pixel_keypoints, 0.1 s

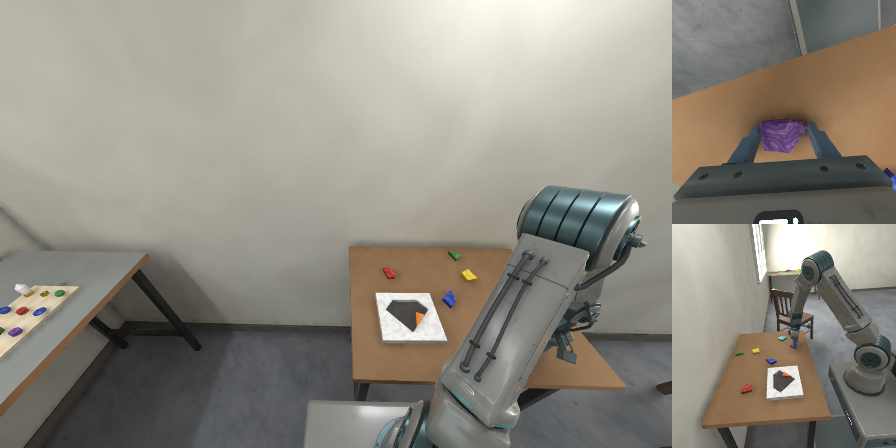R 538 355 648, 0 79 61, -97 -14 19, 66. Base. Camera 1519, 0 -79 -61

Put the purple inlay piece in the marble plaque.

R708649495699685497669675494 B500500500
